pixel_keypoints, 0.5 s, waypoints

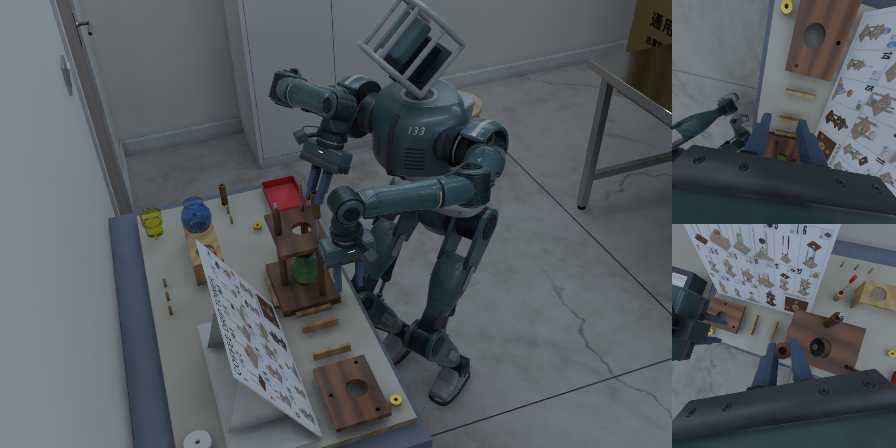R -48 -61 1569, -27 92 27, -74 -38 55, 18. L 28 127 1505, 4 79 61, -95 22 -22, 36. Base. Camera 1252, -5 -79 -61

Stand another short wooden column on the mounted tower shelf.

R494399512484477513474470510 B500500500
